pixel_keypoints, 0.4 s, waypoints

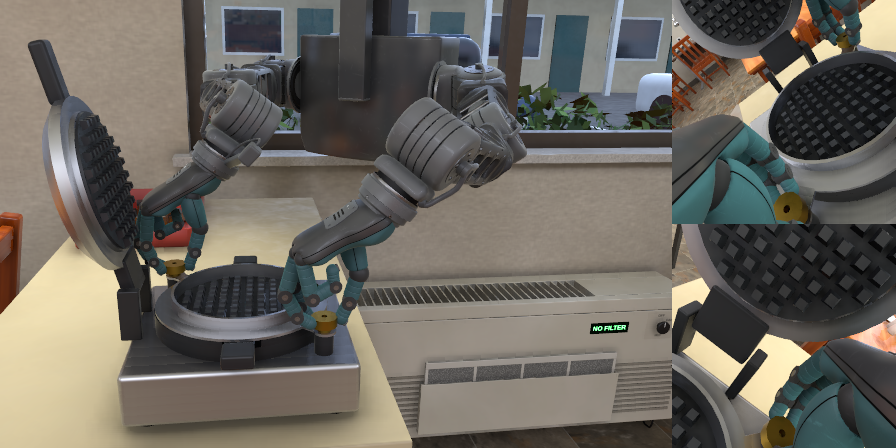R -221 52 823, -1 96 29, -98 5 -20, 21, tips 14 28 124, 24 64 125, 7 65 125, -10 43 56. L -12 101 674, -3 95 30, 99 -1 10, 20, tips 16 -29 124, 24 -65 126, 5 -64 125, -10 -43 56. Base. Camera 1261, 2 -96 -29

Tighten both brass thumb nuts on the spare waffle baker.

R332428499355551509320561490t500496500i500504500m500504500r500500500 L489480501506627510467638488t500504500i500496500m500496500r500500500 B500500500
